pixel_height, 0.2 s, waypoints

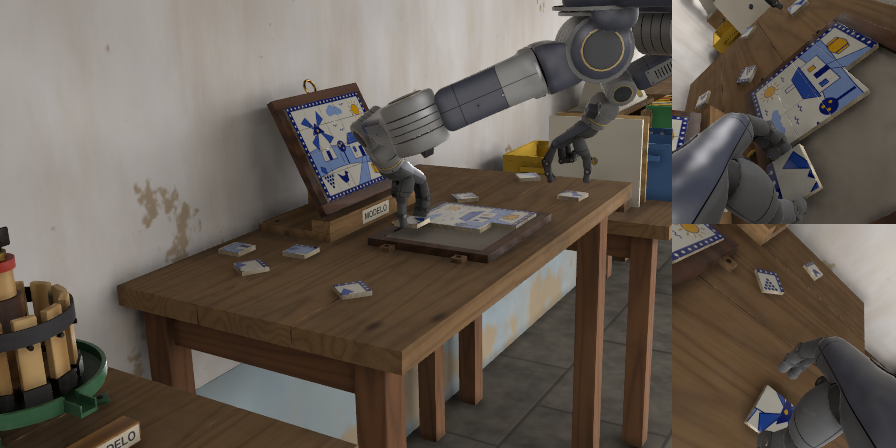R 525 467 1946, 4 100 -2, -83 5 56, 68, tips 15 5 124, 23 88 125, 7 88 125, -10 41 65, -21 39 60. L 134 479 1704, 0 100 0, -57 0 -82, 49, tips 15 -14 124, 24 -78 125, 6 -78 125, -10 -43 56, -22 -42 51. Base. Camera 522, -1 27 96, 100 5 0

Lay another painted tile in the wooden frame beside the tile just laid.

R572178046502511504501t500500500i501500500r500500499l500500499 L411217043500500500485t502473495i499512498m500513497r500500501l500500500 B500500500
